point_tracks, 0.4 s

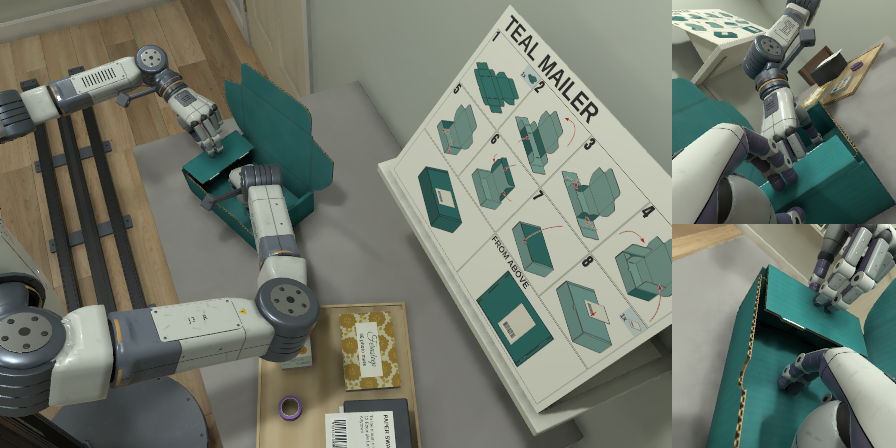R -197 -44 1324, 0 54 84, -42 -76 49, 60, tips 15 14 124, 24 88 126, 7 90 126, -10 40 66, -21 39 59. L -281 -167 1333, 37 78 51, -60 -22 77, 21, tips 15 -29 124, 24 -64 125, 6 -66 125, -10 -42 59, -21 -40 53. Base. Camera 1096, 0 -55 -83
0: (239.0, 169.7, 1.223)
1: (252.4, 216.9, 1.304)
2: (239.8, 189.9, 1.343)
3: (0.015, 0.014, 0.124)
4: (0.024, 0.088, 0.126)
5: (0.007, 0.090, 0.126)
6: (-0.010, 0.040, 0.066)
7: (-0.021, 0.039, 0.059)
10: (182.3, 101.1, 1.272)
11: (205.1, 147.4, 1.349)
12: (213.2, 149.6, 1.317)
13: (0.015, -0.029, 0.124)
14: (0.024, -0.064, 0.125)
15: (0.006, -0.066, 0.125)
16: (-0.010, -0.042, 0.059)
17: (-0.021, -0.040, 0.053)
base: (0.000, 0.000, 0.000)

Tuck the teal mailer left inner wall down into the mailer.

0: (247.7, 180.3, 1.224)
1: (260.1, 225.6, 1.306)
2: (248.4, 201.0, 1.342)
3: (0.015, 0.013, 0.124)
4: (0.024, 0.081, 0.126)
5: (0.006, 0.080, 0.125)
6: (-0.010, 0.040, 0.067)
10: (184.1, 104.0, 1.276)
11: (206.7, 150.0, 1.352)
12: (214.6, 152.3, 1.321)
13: (0.015, -0.030, 0.124)
14: (0.024, -0.065, 0.125)
15: (0.007, -0.064, 0.125)
16: (-0.010, -0.041, 0.063)
17: (-0.021, -0.040, 0.056)
